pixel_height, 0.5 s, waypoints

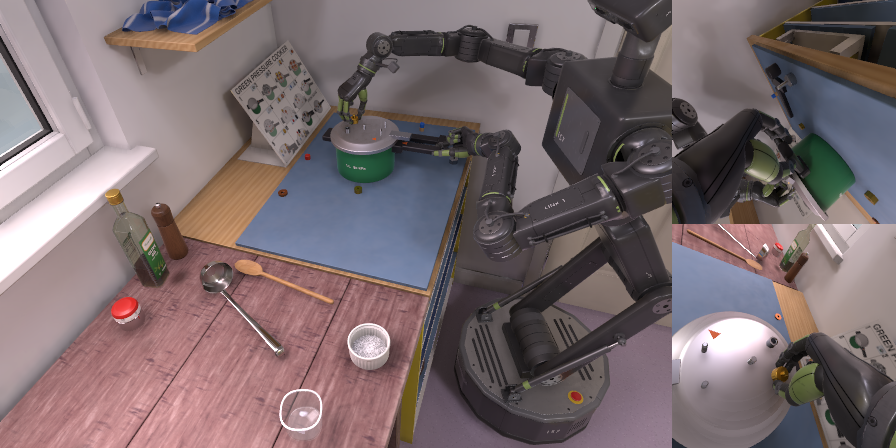R 7 708 1276, 0 100 1, -87 0 -49, 17, tips 15 32 124, 24 64 125, 6 64 124, -10 40 63, -21 39 57. L 248 762 1142, -91 30 28, -36 -27 -89, 23, tips 15 -28 124, 24 -65 125, 6 -67 125, -10 -43 56, -22 -42 51. Base. Camera 877, -5 67 74, 100 7 0

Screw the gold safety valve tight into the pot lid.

R354117169500607501485t502514495i499493498m500492497r500501494l500501496 L437150116500500500485t500490498i499503499m500509497r500500500l501501500 B500500500
